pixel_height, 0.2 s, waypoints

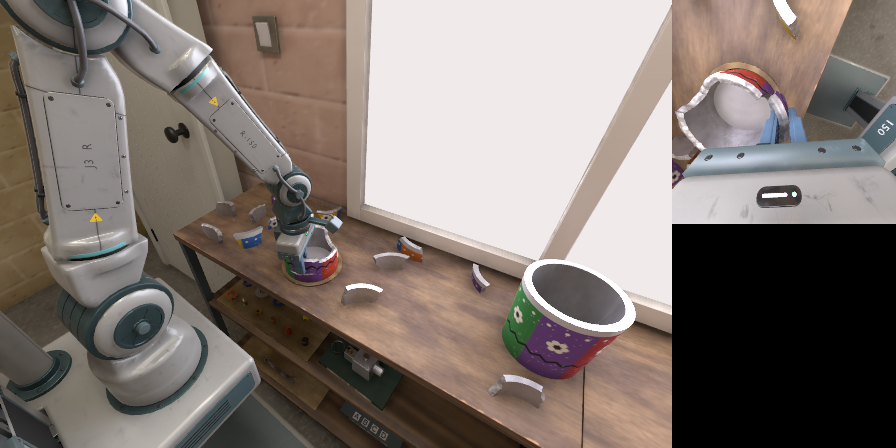R -92 497 503, 2 100 5, -23 5 -97, 13. Camera 579, -1 60 80, 100 2 0

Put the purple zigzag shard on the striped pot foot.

R298265072500501500487
